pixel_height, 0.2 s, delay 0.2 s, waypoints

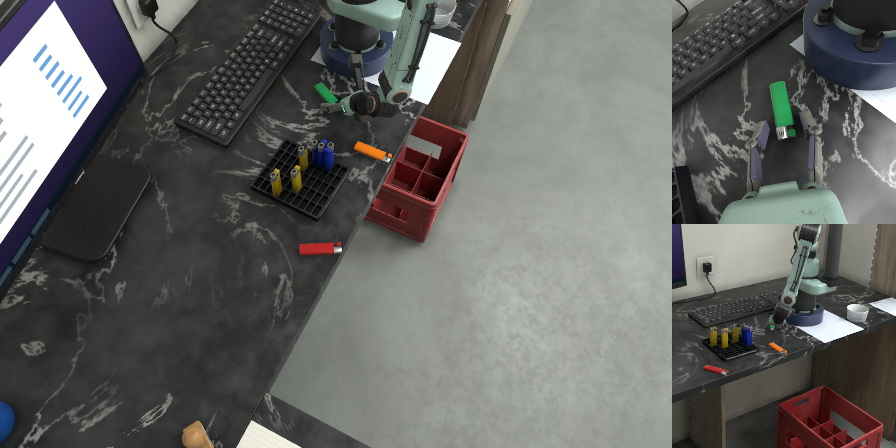R 2 974 821, -44 67 60, 81 1 58, 41. Camera 991, 0 88 47, 100 0 0

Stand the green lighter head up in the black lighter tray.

R335101017501500500460
